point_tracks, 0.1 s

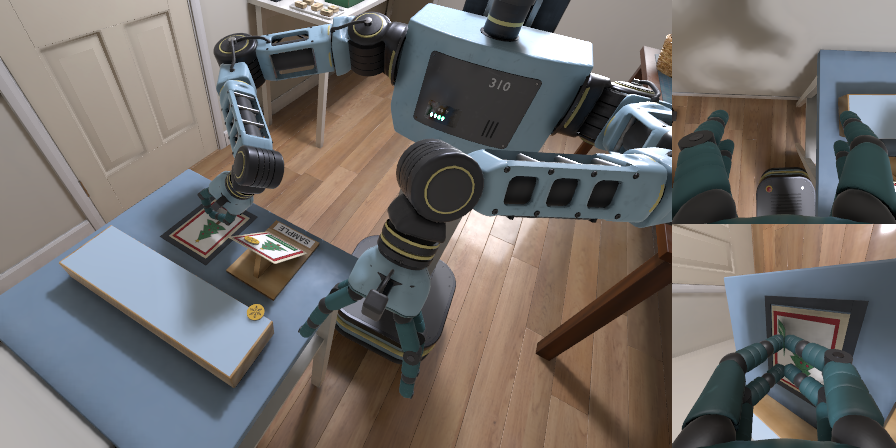R -259 -38 743, -58 26 77, 64 73 24, 0, tips 19 -5 131, 19 7 130, -19 6 130, -19 -5 130. L 30 149 412, -30 87 39, -87 -42 26, 112, tips 19 66 131, 19 -66 131, -19 -66 131, -19 67 131. Base. Camera 605, 9 -66 -75
0: (236.3, 187.1, 0.651)
1: (213.2, 202.4, 0.740)
2: (219.8, 209.2, 0.745)
3: (0.019, -0.005, 0.131)
4: (0.019, 0.007, 0.130)
5: (-0.019, 0.006, 0.130)
6: (-0.019, -0.005, 0.130)
10: (396.7, 264.1, 0.365)
11: (313.6, 319.0, 0.429)
12: (410.4, 374.7, 0.395)
13: (0.019, 0.066, 0.131)
14: (0.019, -0.066, 0.131)
15: (-0.019, -0.066, 0.131)
16: (-0.019, 0.067, 0.131)
base: (0.000, 0.000, 0.000)

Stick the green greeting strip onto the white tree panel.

0: (241.7, 195.5, 0.661)
1: (218.3, 209.7, 0.751)
2: (224.8, 216.3, 0.755)
3: (0.019, 0.003, 0.127)
4: (0.019, -0.003, 0.125)
5: (-0.019, -0.004, 0.125)
6: (-0.019, 0.005, 0.125)
10: (396.9, 263.9, 0.365)
11: (313.6, 318.7, 0.429)
12: (410.4, 374.5, 0.395)
13: (0.019, 0.067, 0.131)
